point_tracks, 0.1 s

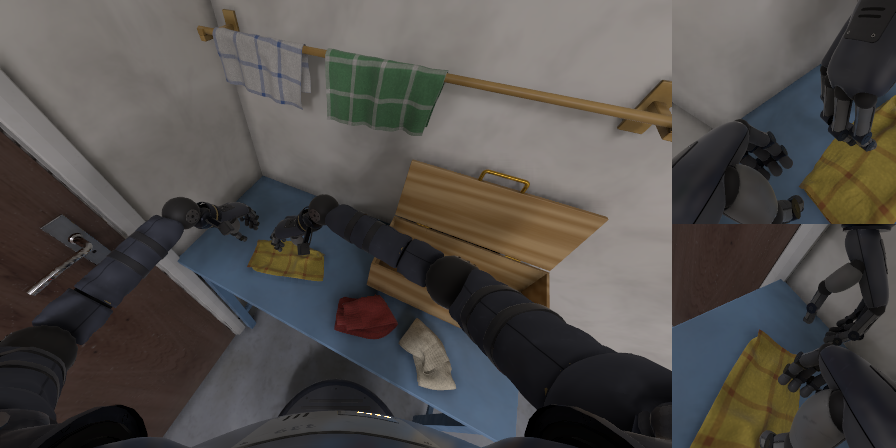R -134 76 759, -1 61 79, -97 -20 15, 52, tips 15 13 124, 21 81 126, 4 80 125, -13 81 122, -28 83 110. L -261 23 763, 10 61 79, -45 73 -51, 30, tips 15 -24 124, 21 -69 125, 4 -69 125, -13 -70 122, -28 -71 109. Base. Head 0 52. Camera 719, 0 -61 -79
0: (283.9, 224.0, 0.664)
1: (301.5, 251.0, 0.753)
2: (278.7, 245.7, 0.764)
3: (0.015, 0.013, 0.124)
4: (0.021, 0.081, 0.126)
5: (0.004, 0.080, 0.125)
6: (-0.013, 0.081, 0.122)
7: (-0.028, 0.083, 0.110)
10: (231.1, 204.1, 0.669)
11: (242.6, 237.1, 0.750)
12: (253.0, 224.7, 0.776)
13: (0.015, -0.024, 0.124)
14: (0.021, -0.069, 0.125)
15: (0.004, -0.069, 0.125)
16: (-0.013, -0.070, 0.122)
17: (-0.028, -0.071, 0.109)
base: (0.000, 0.000, 0.000)
head: (0.000, 0.909)

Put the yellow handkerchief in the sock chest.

0: (278.1, 227.2, 0.682)
1: (296.9, 252.8, 0.772)
2: (274.4, 248.7, 0.782)
4: (0.021, 0.081, 0.125)
10: (231.0, 204.1, 0.669)
11: (242.6, 237.2, 0.750)
12: (253.0, 224.7, 0.776)
